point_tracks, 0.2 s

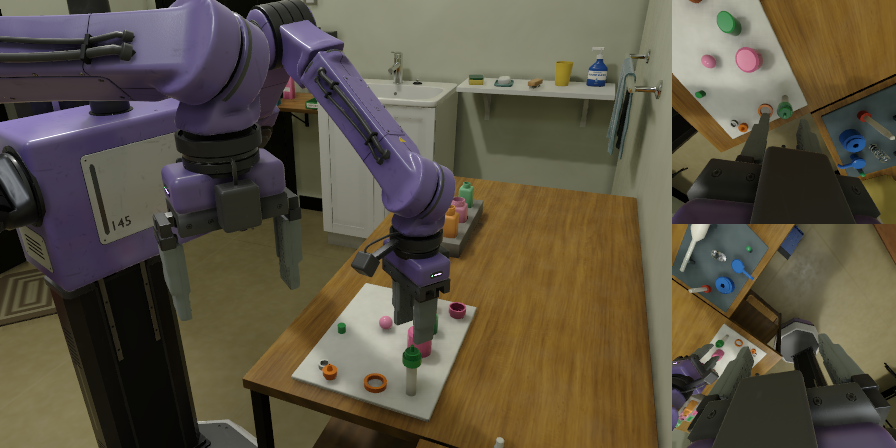R -92 59 506, 3 90 43, -89 22 -40, 94. L 110 143 768, 3 90 43, 43 37 -82, 40. Base. Camera 595, -3 -90 -43
0: (221.6, 164.4, 0.455)
1: (292.6, 270.0, 0.529)
2: (175.9, 302.3, 0.483)
10: (414.5, 249.3, 0.717)
11: (424.2, 334.8, 0.743)
12: (400.8, 312.5, 0.793)
base: (0.000, 0.000, 0.000)

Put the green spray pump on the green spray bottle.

0: (221.6, 164.3, 0.455)
1: (292.6, 269.9, 0.529)
2: (175.9, 302.2, 0.483)
10: (414.6, 262.1, 0.724)
11: (424.2, 346.3, 0.751)
12: (401.0, 323.6, 0.800)
base: (0.000, 0.000, -0.001)
